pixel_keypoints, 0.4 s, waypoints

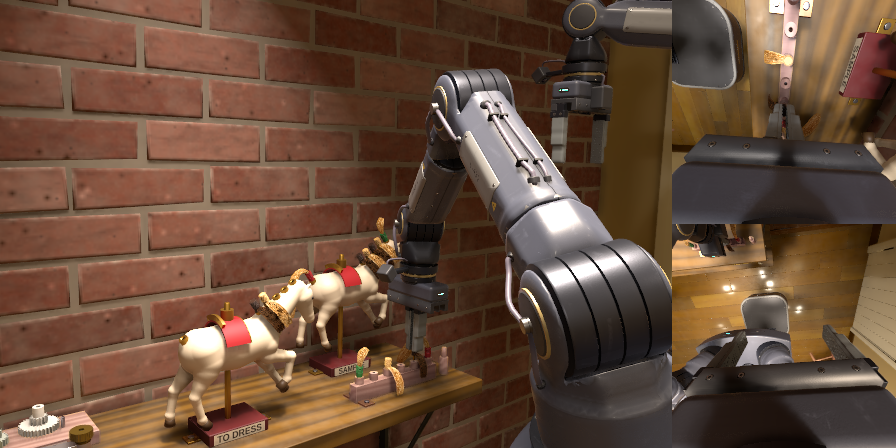R 414 -116 1004, -1 99 12, 79 -6 61, 110. L 145 221 1087, -3 99 14, -61 -13 78, 5. Base. Camera 423, 2 -99 -12

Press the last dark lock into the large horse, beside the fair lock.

R744291500718397500759398500 L568477471564574473572577476 B500500500
